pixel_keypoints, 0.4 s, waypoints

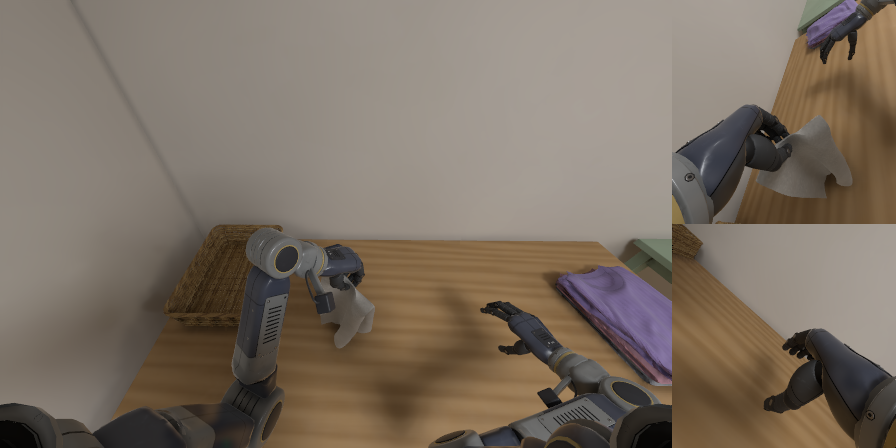R 431 285 608, -13 35 93, -23 -92 32, 83, tips 15 -3 124, 21 96 125, 4 96 125, -13 96 121, -27 95 107. L 26 144 528, 10 69 72, -84 45 -32, 4, tips 16 -44 121, 20 -64 126, 3 -63 125, -13 -59 122, -28 -59 110. Base. Head 0 42. Camera 1542, 0 -74 -67

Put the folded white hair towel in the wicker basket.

R699661500664684502649627498t500500500m500500500r500500500l500502500 L424561460441602482445592483t503476487i500521492m501510496r500501499l500500500 B500500500 E500501
